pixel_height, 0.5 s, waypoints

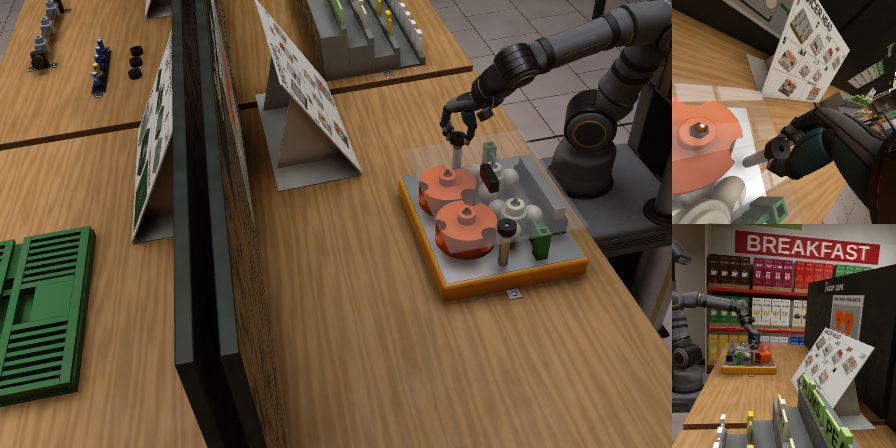R 183 810 1130, 1 100 -1, -74 1 68, 24, tips 10 22 104, 18 59 106, 3 57 106. Base. Camera 949, -5 67 74, 100 8 0

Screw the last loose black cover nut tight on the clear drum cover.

R457136141501597500485t505513496i500490497m501494497 B500500500
